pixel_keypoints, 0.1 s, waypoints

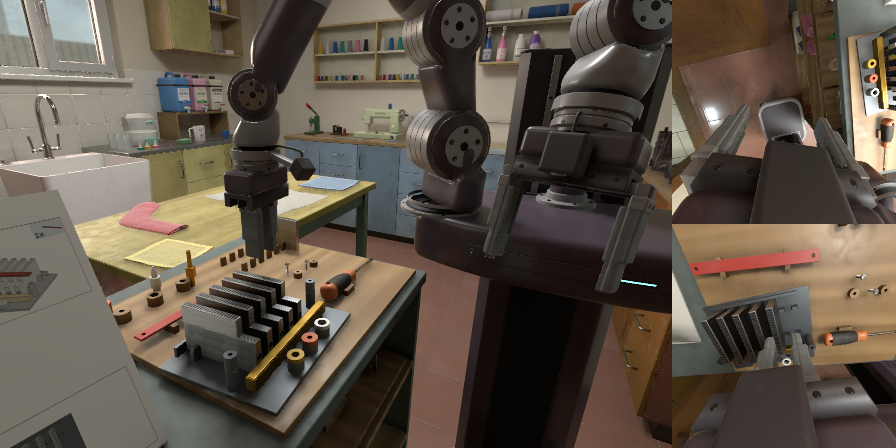R -117 34 584, -1 95 32, 41 -29 86, 24. L 206 35 364, -23 96 13, -64 -25 73, 94. Base. Camera 365, 1 -94 -33

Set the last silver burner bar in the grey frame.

R427400576421512572438499574 L746368501653525502776582502 B501500500
